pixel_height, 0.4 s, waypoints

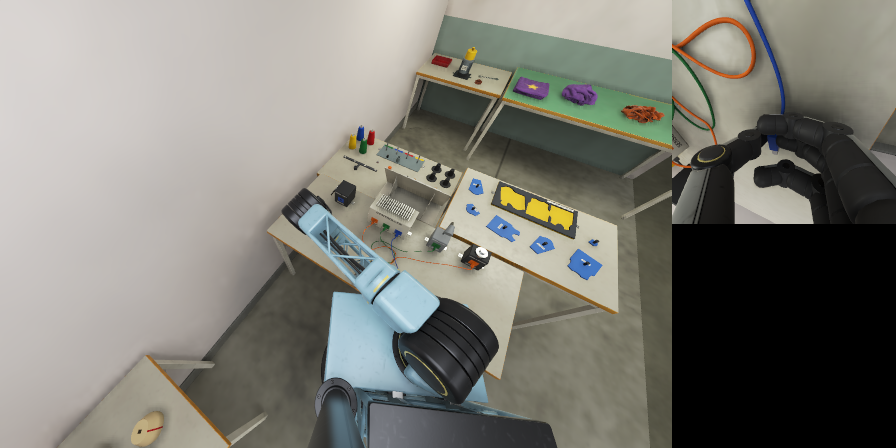R 156 1199 435, -4 90 44, -59 33 -74, 8, tips 0 -31 178, 30 -19 147, 0 0 167, -30 -22 139. Base. Camera 1212, 0 85 53, 100 0 0

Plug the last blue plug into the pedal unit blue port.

R363271018499500501492t500506499i500500500m500488494r500500500 B500500500
